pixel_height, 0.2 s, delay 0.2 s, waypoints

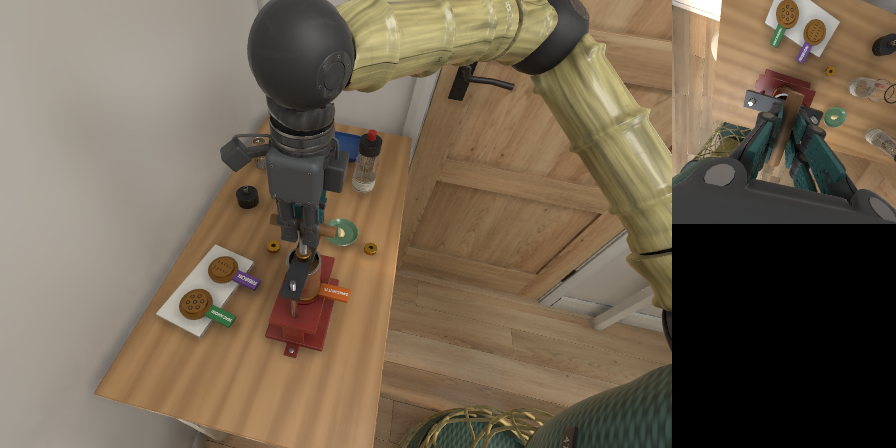R -20 361 282, 0 100 0, 22 0 98, 15. Camera 628, 5 78 62, 100 -7 0

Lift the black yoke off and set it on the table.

R302225267499501500485
